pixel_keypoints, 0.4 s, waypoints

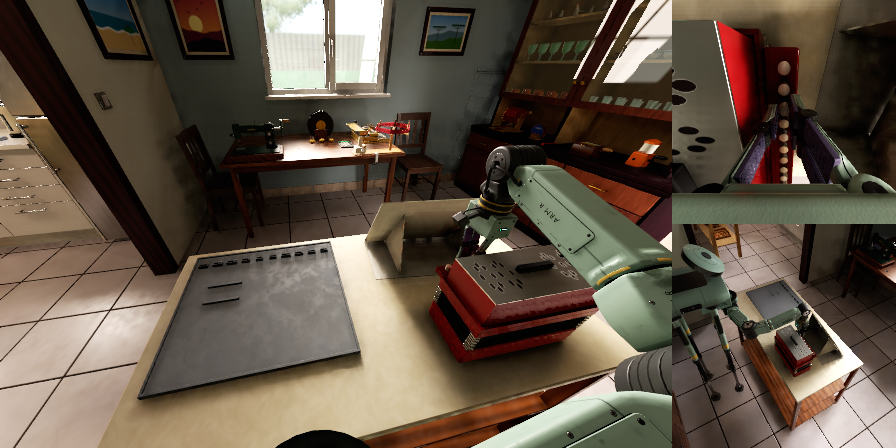R 342 85 572, 0 81 58, -18 -57 80, 13. Base. Camera 572, 0 -82 -58

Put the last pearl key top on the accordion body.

R649492505634555510628545499 B500500500
